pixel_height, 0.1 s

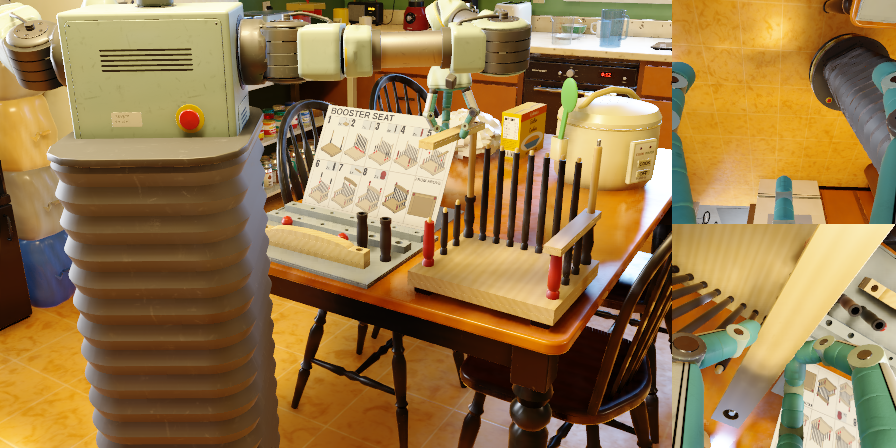R 236 385 1517, 5 100 -8, -81 8 58, 24, tips 0 -29 147, 6 14 140, -6 14 140. L -550 248 1763, 0 100 0, 100 0 -2, 142, tips 0 82 147, 71 -41 147, -71 -41 147. Base. Camera 712, -1 36 93, 100 2 0

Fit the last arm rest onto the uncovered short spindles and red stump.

R449133322500500500485t500532484i487480486m513480487 L106055464500500500500 B500500500
